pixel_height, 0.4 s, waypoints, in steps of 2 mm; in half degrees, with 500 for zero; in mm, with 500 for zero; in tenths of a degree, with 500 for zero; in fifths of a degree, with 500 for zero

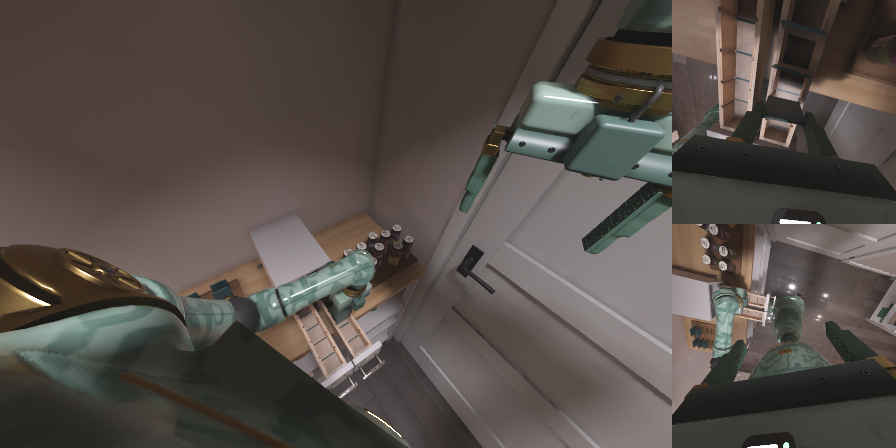R 210 169 180, 0 100 0, 85 0 -52, 110. L 30 666 300, -12 99 -8, 83 14 53, 55. Base. Head 32 45. Camera 1661, 0 70 71, 100 0 0

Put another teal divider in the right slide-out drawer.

R526217746500500500500 L345310495502500498492 B500500500
